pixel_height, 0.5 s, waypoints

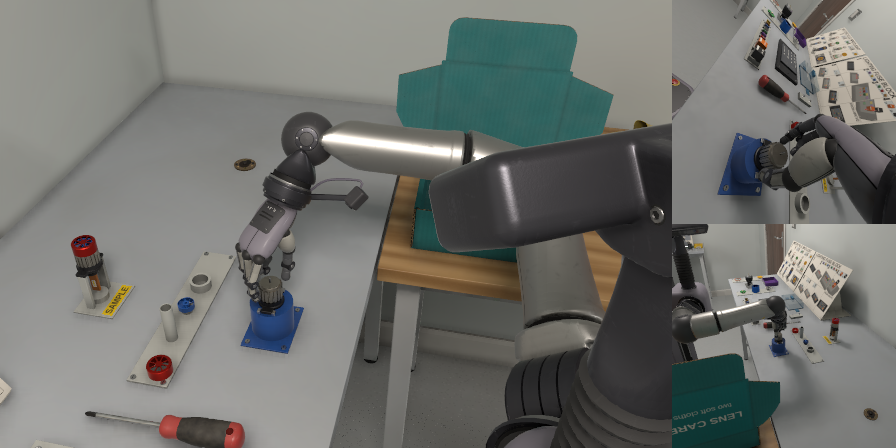R -83 576 634, 1 100 1, -65 2 -76, 27, tips 13 12 105, 12 67 105, 6 36 62, -8 34 55. Base. Camera 658, 0 60 80, 100 -1 0

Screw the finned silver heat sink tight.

R269284082498383501488t500510499i501491499m500500499r500500499 B500499500
